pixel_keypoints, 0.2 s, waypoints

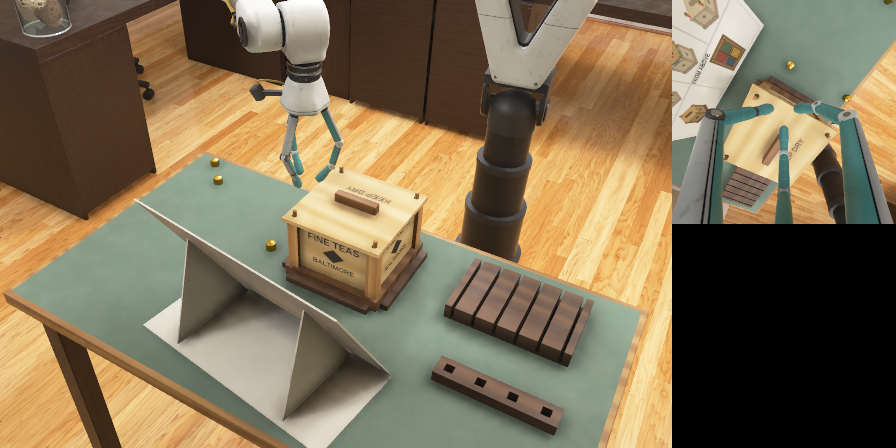R -56 -91 1225, -2 78 62, 52 -52 68, 35, tips 0 -25 200, 21 12 200, -20 12 200. Base. Camera 1691, 0 -78 -62

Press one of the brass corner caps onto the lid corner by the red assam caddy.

R437368531431460529449437531t500500500i500500500m500500500 B500500500
